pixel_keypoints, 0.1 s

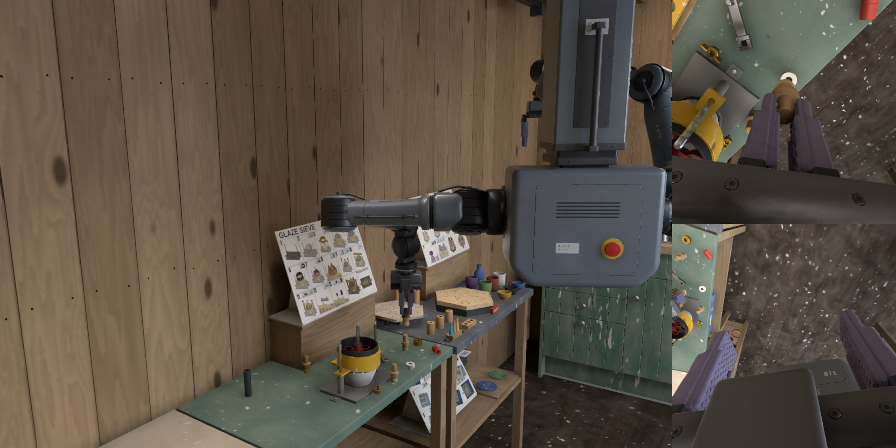R 622 -246 1692, 2 98 18, 99 1 -15, 94. L 219 269 1759, 2 98 19, 100 0 -10, 14. Base. Camera 774, -2 -98 -18

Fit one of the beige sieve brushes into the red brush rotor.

R706316500684377500724377500 L557561482561618482555617483 B500500500
